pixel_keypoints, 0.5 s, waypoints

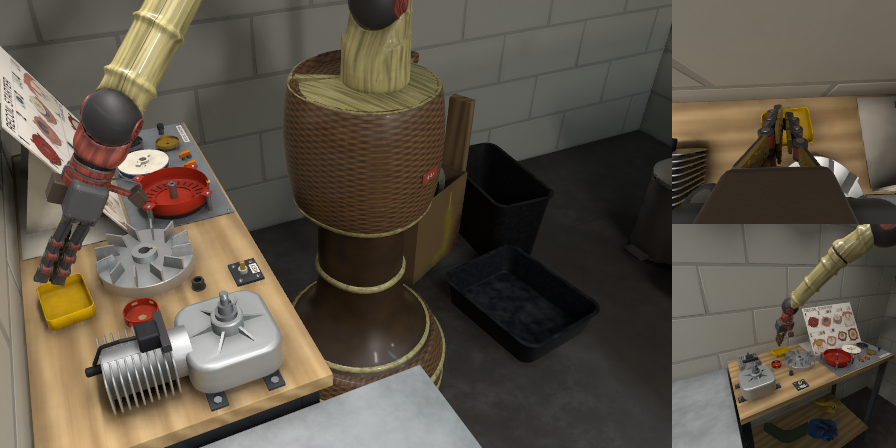R -452 74 984, -47 82 33, -42 -53 73, 3. Base. Camera 718, 0 -81 -58

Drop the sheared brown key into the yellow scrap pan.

R234474502212572505211563501 B500500500
